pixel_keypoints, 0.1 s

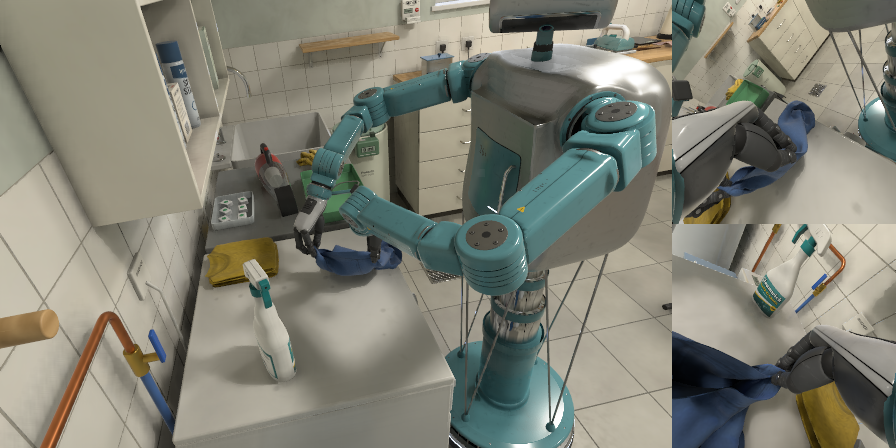R -59 68 1033, 8 86 51, -65 43 -62, 0, tips 15 40 124, 21 51 126, 6 49 124. L 95 76 988, 10 84 53, -11 54 -83, 0, tips 13 -38 124, 21 -48 125, 4 -50 125. Base. Camera 1555, -10 -84 -53

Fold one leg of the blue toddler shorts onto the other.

R468498488476556487470562487t504532484i497476488m499492495 L533505486536571487536563487t506468484i498521489m501510495
